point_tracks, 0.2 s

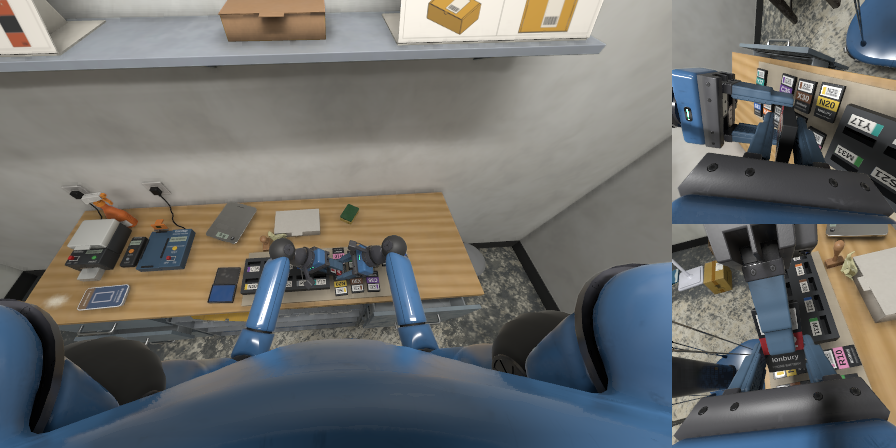R 19 163 809, -71 41 58, -5 -84 54, 51. L -1 158 800, 71 35 61, -70 41 58, 29. Base. Camera 947, 0 -54 -84
0: (366.3, 257.4, 0.740)
1: (340.8, 277.8, 0.790)
2: (339.5, 259.0, 0.829)
10: (308.5, 258.6, 0.726)
11: (330.0, 269.2, 0.814)
12: (339.7, 265.1, 0.785)
base: (0.000, 0.000, 0.000)

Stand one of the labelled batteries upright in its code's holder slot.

0: (366.3, 257.4, 0.740)
1: (340.8, 277.3, 0.791)
2: (339.5, 259.5, 0.827)
10: (308.4, 258.7, 0.726)
11: (330.3, 269.1, 0.813)
12: (339.2, 265.3, 0.787)
